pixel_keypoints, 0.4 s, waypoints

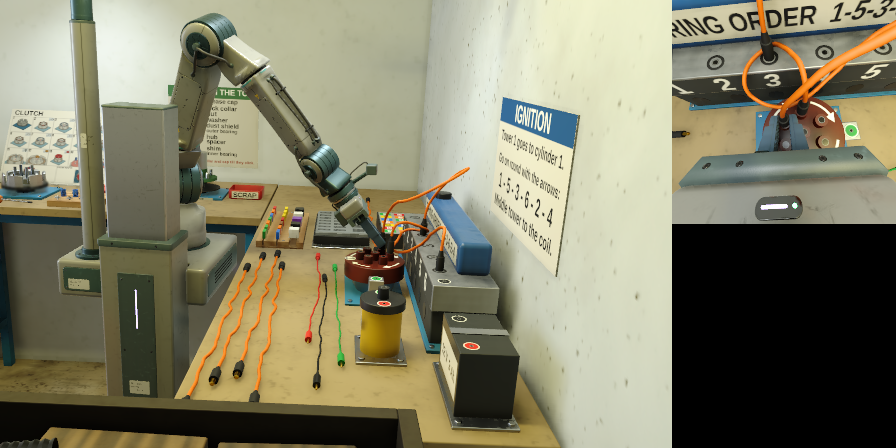R 99 37 1429, 61 77 20, 0 25 -97, 14. Base. Camera 512, 4 -97 -26

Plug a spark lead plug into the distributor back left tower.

R511461500541518505542527495 B500500500
